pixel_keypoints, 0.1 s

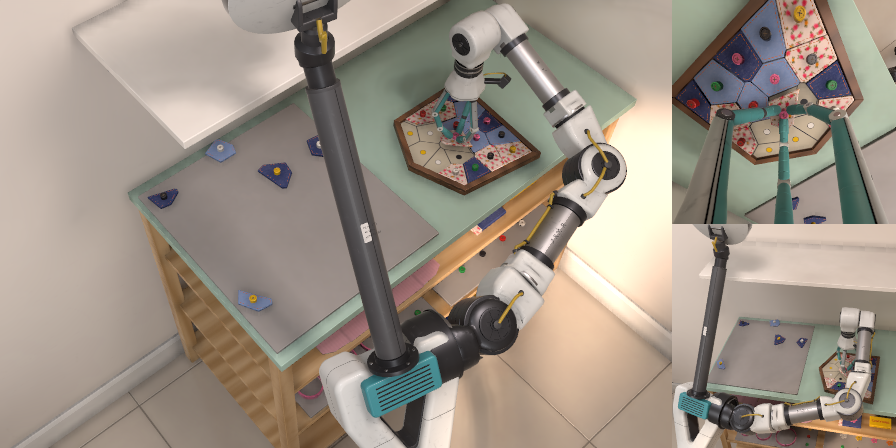R 273 -203 1859, 0 58 82, -52 70 -49, 11, tips 0 -12 199, 10 5 199, -11 6 199. Base. Camera 1445, 0 -58 -81

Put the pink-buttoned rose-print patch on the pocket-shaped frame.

R624317506620367504616376507t500506498i493496497m508495497 B500500500
